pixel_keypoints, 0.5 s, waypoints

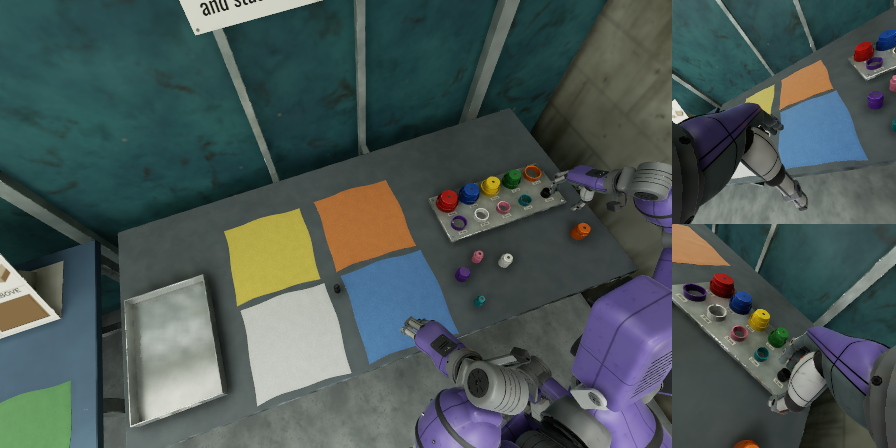R 639 -74 997, 7 46 89, -51 -75 43, 52, tips 15 13 124, 24 80 125, 6 80 125, -10 40 66. L 208 261 766, 8 46 88, 61 68 -41, 96, tips 15 12 123, 21 -106 124, 4 -106 125, -13 -107 122. Base. Camera 989, -8 -46 -88

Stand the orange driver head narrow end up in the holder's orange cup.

R778456477764507477737478481t500500500i500500500m500500500r500500499 B500500500
